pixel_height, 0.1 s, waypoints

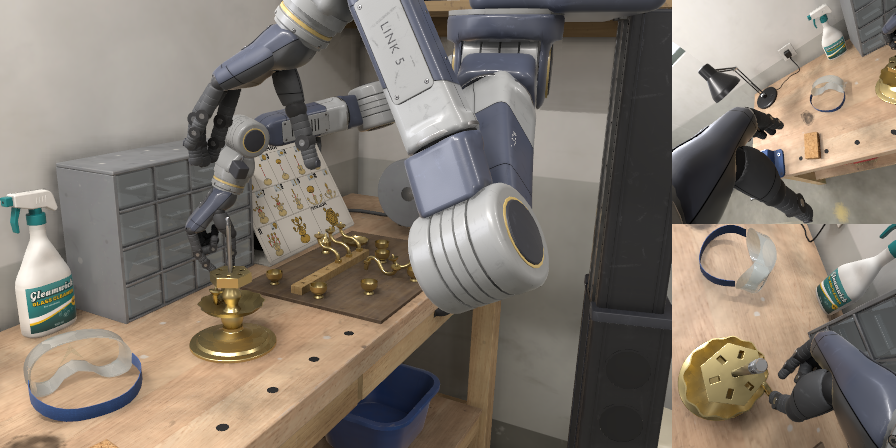R -211 400 1135, 26 96 1, -95 26 -18, 9, tips 15 30 125, 15 64 126, 6 44 74, -10 40 66, -21 39 60. L -82 123 694, 0 100 0, 96 0 -28, 96, tips 15 12 123, 21 -106 124, 4 -106 125, -13 -107 122, -28 -104 102. Base. Camera 536, 0 28 96, 100 0 0

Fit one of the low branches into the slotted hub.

R223268123500517494499t500501500i500499500m500500500r500500500l501500500 L258154413500500500500 B500500500
